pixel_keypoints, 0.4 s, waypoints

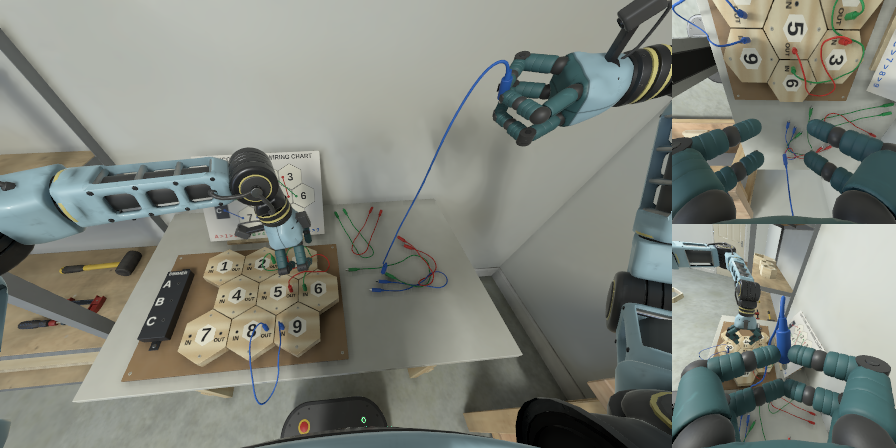R 219 -169 323, -93 4 36, 12 -90 41, 5, tips 19 -10 107, 19 11 108, -19 5 106, -19 -5 106. L -75 69 498, 22 64 74, -9 -74 67, 39, tips 19 28 112, 19 -28 112, -19 -28 112, -19 28 112. Base. Head -5 48. Camera 671, 0 -67 -74

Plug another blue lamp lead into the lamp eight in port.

R707271396592318410591302406t500506496i500489492m500491493r500509493 L444493500466527504466564495t500500500i500500500m500500501r500500500 B500500500
